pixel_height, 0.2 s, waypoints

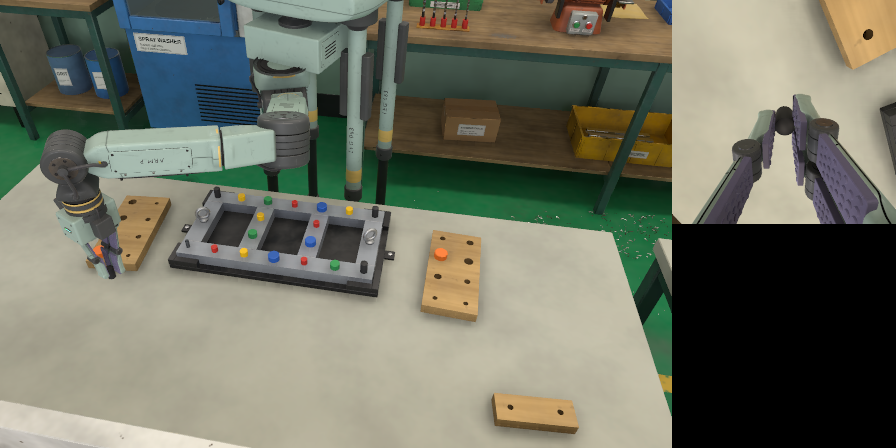R -432 714 698, -1 100 -1, 56 1 83, 13. Base. Camera 806, 0 66 76, 100 -1 0

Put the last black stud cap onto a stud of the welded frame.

R131249102501500500487 B500500500
